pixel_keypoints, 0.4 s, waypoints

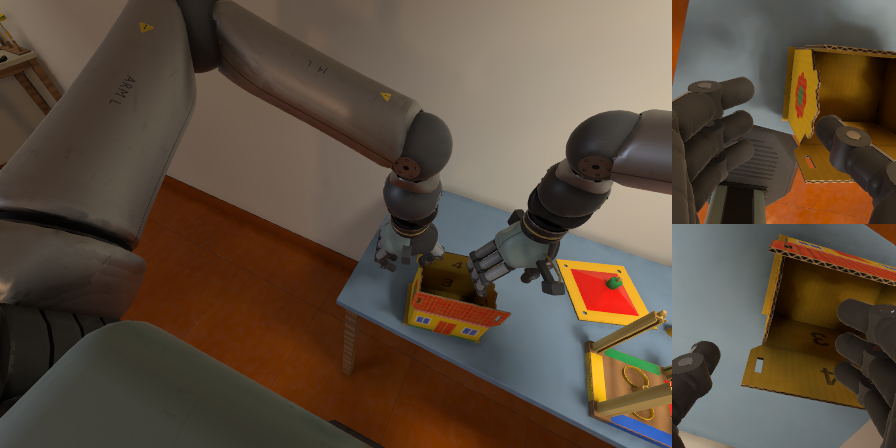R 315 103 585, 1 65 76, -100 6 -4, 76, tips 0 -52 145, 23 42 147, 0 42 147, -23 42 147. L 143 67 613, 18 47 86, 96 11 -26, 40, tips 0 30 145, 23 -27 146, 0 -28 146, -23 -27 146. Base. Camera 702, 0 -64 -77

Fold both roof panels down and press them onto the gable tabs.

R678514502678556524621590478t500480500i500519500m500519500r500519500 L539499481562547475534544479t500500500i500500500m500501500r500500500 B500500500
